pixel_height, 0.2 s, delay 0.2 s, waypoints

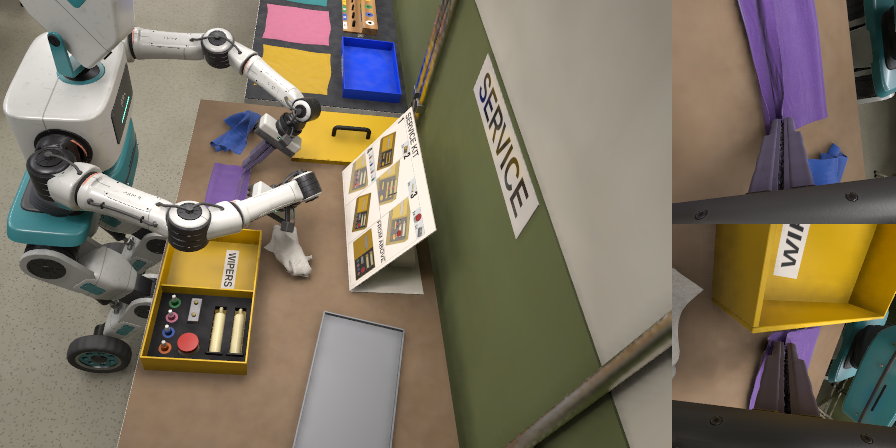R -125 1107 894, -68 73 11, -74 -67 -8, 2. L -113 1105 1107, -59 81 -5, -81 -59 5, 2. Base. Camera 1131, 10 77 63, 99 -13 0

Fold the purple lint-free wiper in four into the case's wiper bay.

R234220024500500499512 L247163026500500500512 B500500500
